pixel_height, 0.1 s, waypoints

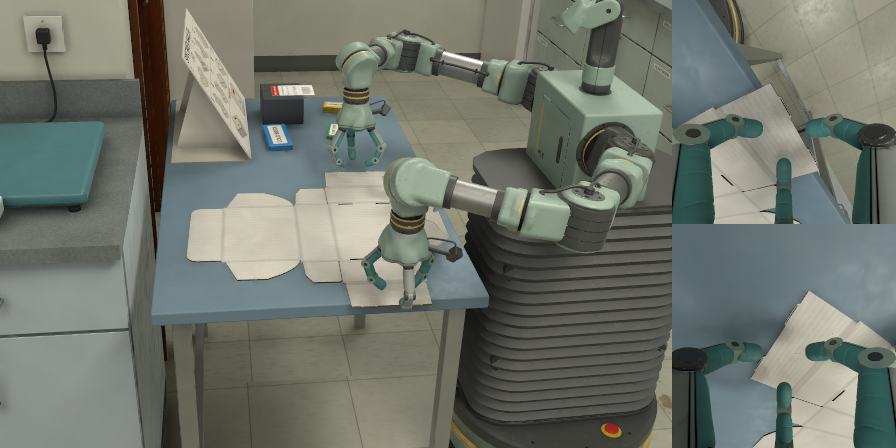R 68 834 1797, 2 99 -10, 14 -10 -99, 52, tips 0 -34 135, 30 17 135, -30 17 135. L 140 844 1271, -1 99 10, 14 10 -98, 52, tips 0 34 135, 29 -17 135, -30 -17 135. Base. Camera 867, 1 49 87, 100 -3 0

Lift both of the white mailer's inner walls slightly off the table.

R354165023501500501501t500500500i500500500m499500500 L399291022500500500499t500500501i500500500m500500500 B500500500
